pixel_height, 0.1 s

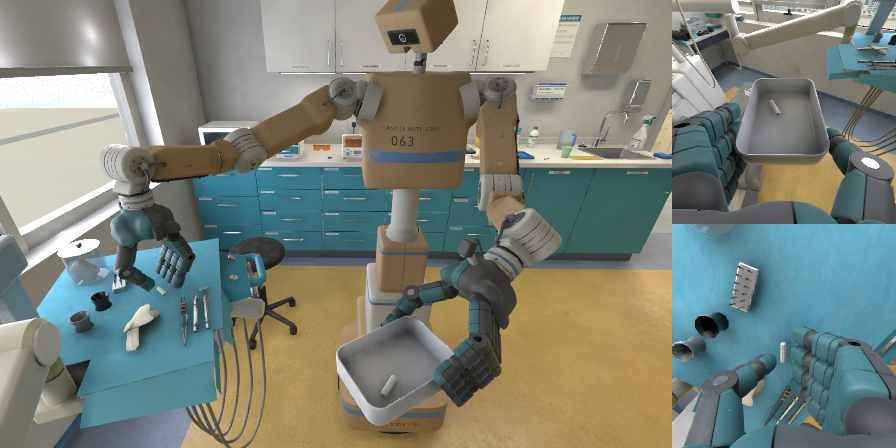R -417 443 607, -2 100 -2, 65 3 76, 20, tips 0 -25 180, 43 21 183, 14 21 183, -14 21 183, -43 21 183. L 138 411 369, -73 53 -42, -49 2 87, 114, tips 0 69 181, 43 -71 184, 14 -71 184, -14 -71 184, -43 -71 184. Camera 490, 0 45 89, 100 0 0

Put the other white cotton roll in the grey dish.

R158276043500500500497t500502500i500499500m500499500r500499500l500499500 L421345080500500500485t500479501i500508501m500508501r500508501l500508501
